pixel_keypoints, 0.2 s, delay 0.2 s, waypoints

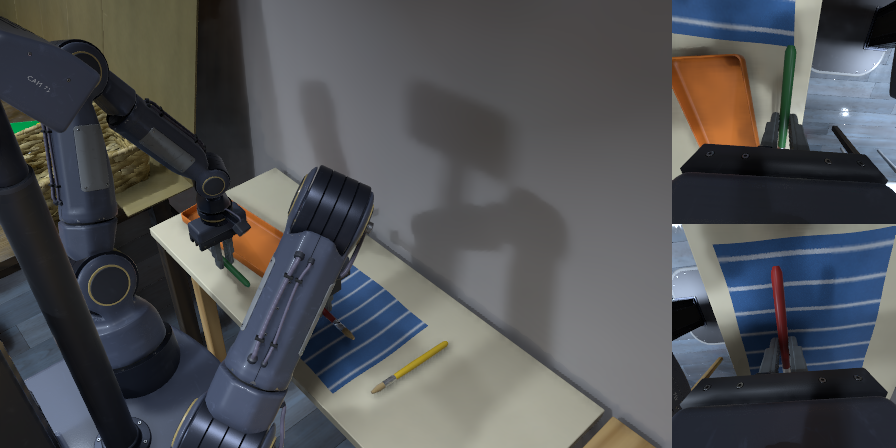R -27 165 1263, 3 75 66, 77 -44 46, 13. L -237 76 1358, 2 76 65, -77 42 -47, 13. Base. Camera 1011, -2 -76 -65

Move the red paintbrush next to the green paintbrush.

R474591512471658512482648509 L381488501383556502394548499 B500500500
